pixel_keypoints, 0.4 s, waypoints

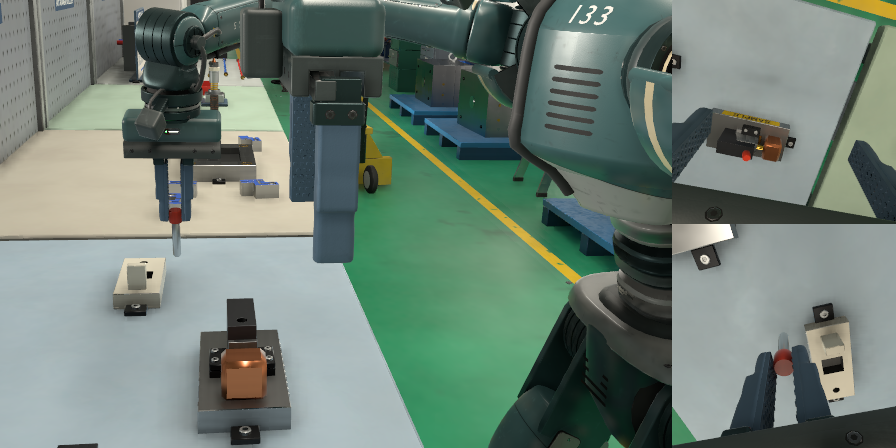R -197 -17 977, -5 92 39, -99 1 -15, 15. L -11 -10 473, -3 96 29, 16 29 -94, 110. Base. Camera 423, 3 -96 -29

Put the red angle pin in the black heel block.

R383345317393506338374506340 L487161500 B500500500
